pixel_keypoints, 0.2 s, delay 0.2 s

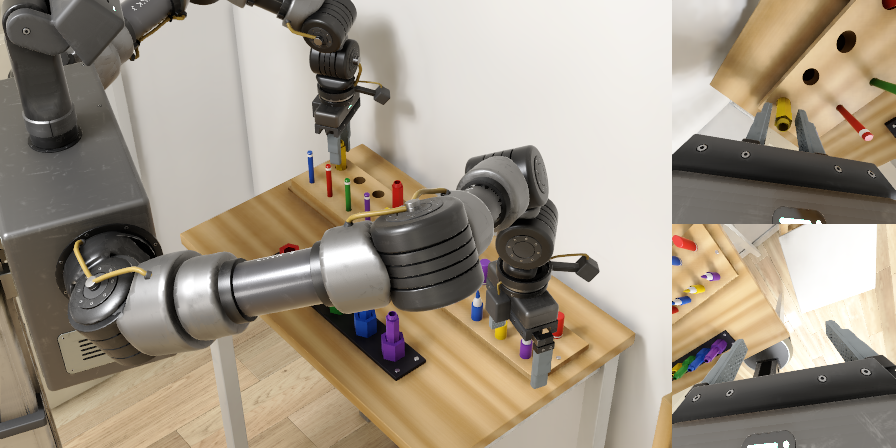R 245 168 1515, 5 77 63, 35 58 -73, 110. L 8 -138 2126, 5 77 64, -38 60 -70, 34. Base. Camera 1316, -5 -77 -64

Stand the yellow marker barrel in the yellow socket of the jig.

R684586500 L500311500500397503506384496 B500500500
